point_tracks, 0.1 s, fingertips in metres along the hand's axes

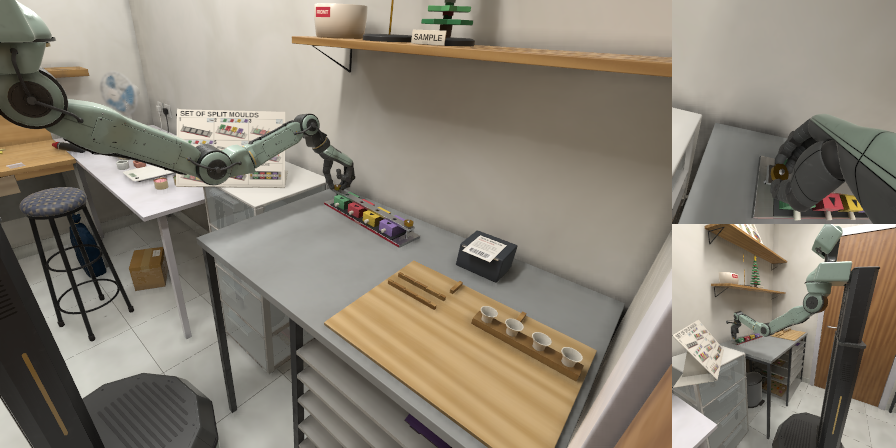R 5 -146 1353, -4 87 48, 96 -11 27, 20, tips 19 36 148, 30 76 149, 8 74 149, -13 49 74. Base. Camera 594, 3 -88 -48
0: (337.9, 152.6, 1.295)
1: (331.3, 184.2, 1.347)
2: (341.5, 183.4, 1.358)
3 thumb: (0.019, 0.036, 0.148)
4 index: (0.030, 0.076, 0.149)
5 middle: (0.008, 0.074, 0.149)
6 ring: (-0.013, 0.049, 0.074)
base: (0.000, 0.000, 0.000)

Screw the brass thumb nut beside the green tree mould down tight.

0: (337.8, 152.5, 1.297)
1: (333.2, 183.7, 1.353)
2: (340.0, 183.9, 1.354)
3 thumb: (0.023, 0.061, 0.139)
4 index: (0.029, 0.064, 0.146)
5 middle: (0.007, 0.061, 0.144)
6 ring: (-0.013, 0.050, 0.071)
base: (0.000, 0.000, 0.001)
